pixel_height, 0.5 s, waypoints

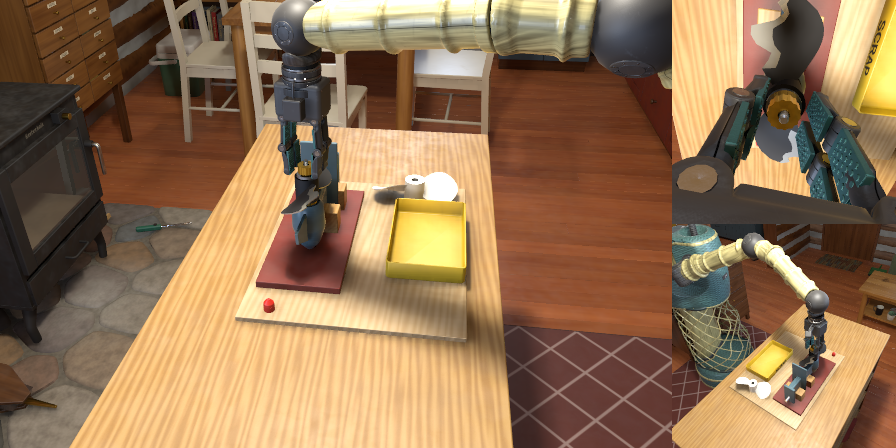R -62 515 1002, 0 100 0, 94 0 -33, 37. Camera 720, -1 54 84, 100 2 0

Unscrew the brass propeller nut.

R305160205499619500500
